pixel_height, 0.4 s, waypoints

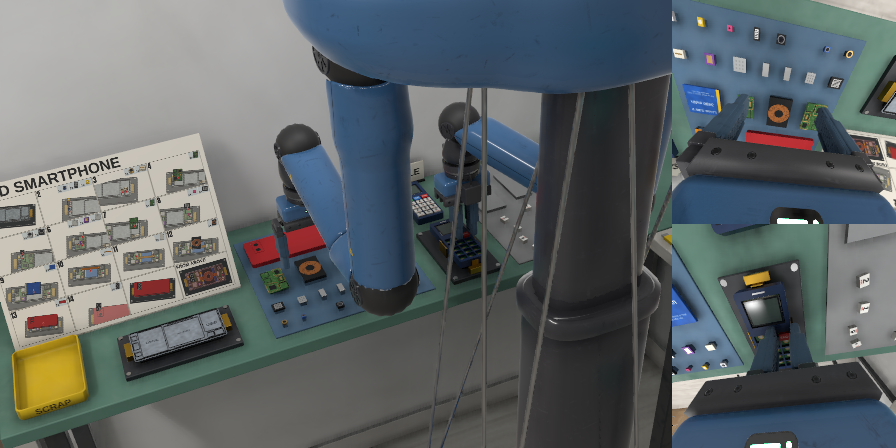R 159 961 1333, 3 100 -7, 94 0 34, 19. L -130 923 1244, 0 100 0, -94 0 -34, 94. Base. Camera 1006, -5 57 82, 100 9 0

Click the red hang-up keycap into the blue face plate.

R467225051506500502500 L311251083 B500500500
